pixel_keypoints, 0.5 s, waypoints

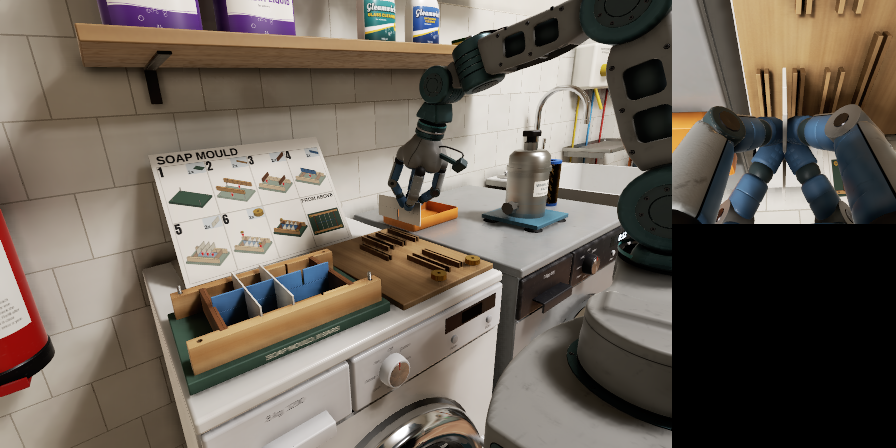R 171 -51 820, -15 84 52, -97 -23 11, 3, tips 0 -10 156, 11 0 156, 0 11 156, -10 0 156. Base. Camera 327, -7 -95 -30

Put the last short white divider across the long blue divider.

R564379381553463391547460390t500525484i466500473m500464472r535500472 B500500500
